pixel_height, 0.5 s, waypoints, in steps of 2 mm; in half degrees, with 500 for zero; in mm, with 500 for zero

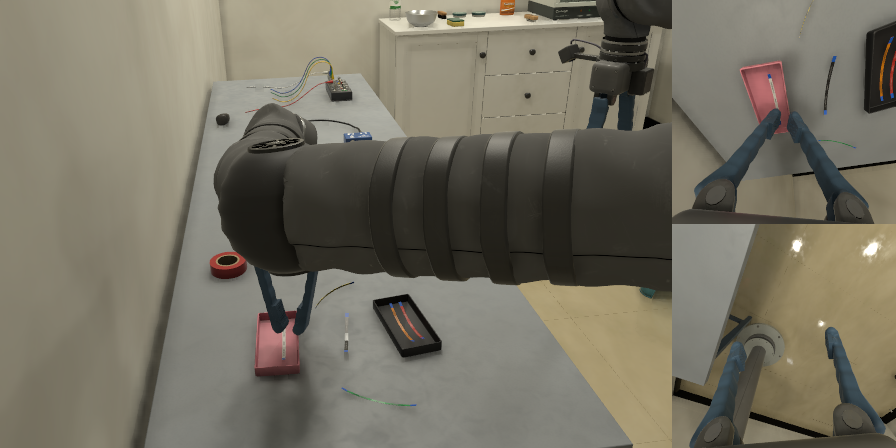R 424 369 954, 0 100 0, 71 0 71, 124. L -76 503 715, 1 99 -15, 97 -5 -24, 12. Camera 1353, -1 44 90, 100 3 0

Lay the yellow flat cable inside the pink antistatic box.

R603159492 L307295418516587494500
